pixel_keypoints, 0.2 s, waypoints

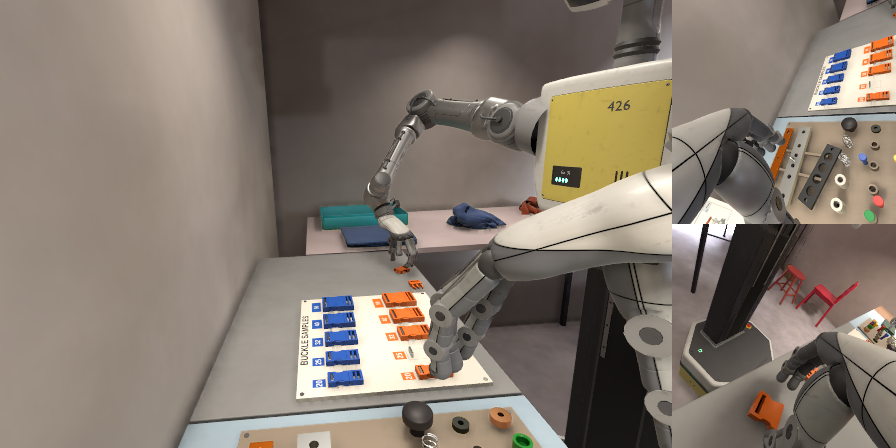R 211 115 1122, 4 97 24, 51 18 -84, 56, tips 13 15 134, 26 87 135, 7 86 135, -11 43 71. L 139 103 226, 4 97 23, 74 13 -66, 104, tips 9 10 133, 25 -112 135, 6 -113 135, -11 -113 131. Base. Camera 1224, -4 -97 -23

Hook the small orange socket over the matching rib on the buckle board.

R564503503557552498571561506t501506500i500495500m500495500r500501500 L734462500
